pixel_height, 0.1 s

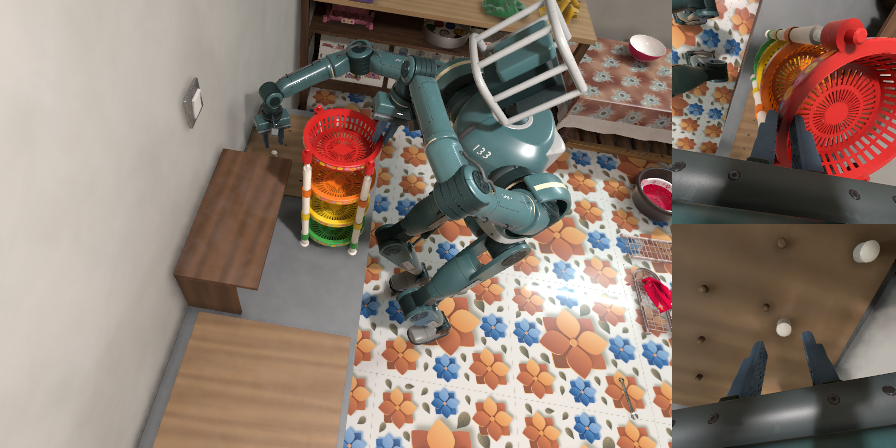R -126 1142 1087, 0 100 1, -92 1 -39, 40. L 175 805 800, -24 97 -2, -97 -24 -3, 16. Base. Camera 1219, 7 83 55, 100 -8 0

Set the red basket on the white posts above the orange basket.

R273141077 L379141400500500500484 B500500500
